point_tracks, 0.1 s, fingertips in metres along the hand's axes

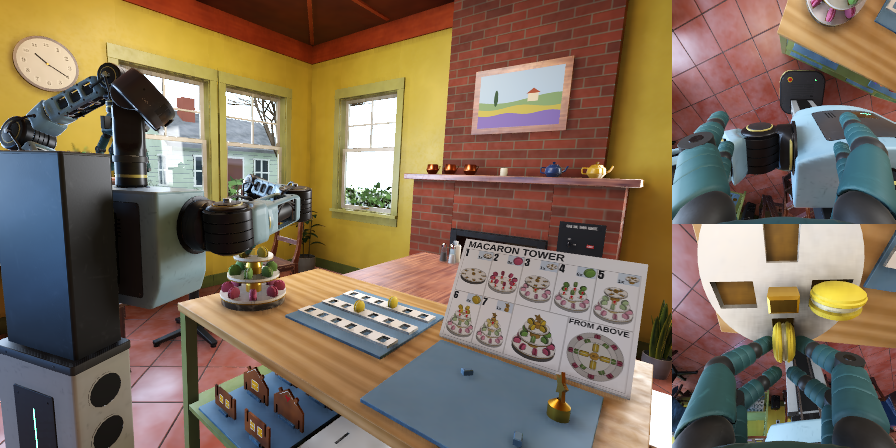R -316 83 1168, -19 97 -17, 84 7 -54, 18, tips 19 -17 131, 19 17 131, -19 10 129, -19 -10 129. L -567 -154 937, -3 99 14, 94 7 -34, 112, tips 19 66 131, 19 -66 131, -19 -66 131, -19 66 131. Base. Camera 451, 3 -99 -14
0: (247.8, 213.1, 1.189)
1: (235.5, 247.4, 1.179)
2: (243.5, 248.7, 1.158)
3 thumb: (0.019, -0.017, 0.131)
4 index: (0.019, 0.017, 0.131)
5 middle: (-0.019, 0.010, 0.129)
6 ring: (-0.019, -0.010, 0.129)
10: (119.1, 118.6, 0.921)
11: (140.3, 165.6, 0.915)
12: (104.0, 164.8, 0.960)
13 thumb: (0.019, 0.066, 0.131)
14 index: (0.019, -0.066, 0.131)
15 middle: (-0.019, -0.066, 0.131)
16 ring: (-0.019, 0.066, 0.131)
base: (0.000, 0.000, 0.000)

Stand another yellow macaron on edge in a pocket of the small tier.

0: (247.9, 214.2, 1.189)
1: (237.1, 248.7, 1.176)
2: (242.0, 249.5, 1.163)
3 thumb: (0.019, -0.015, 0.130)
4 index: (0.019, 0.013, 0.130)
5 middle: (-0.019, 0.011, 0.129)
6 ring: (-0.019, -0.010, 0.128)
10: (119.2, 118.6, 0.920)
11: (140.3, 165.7, 0.915)
12: (104.0, 164.7, 0.959)
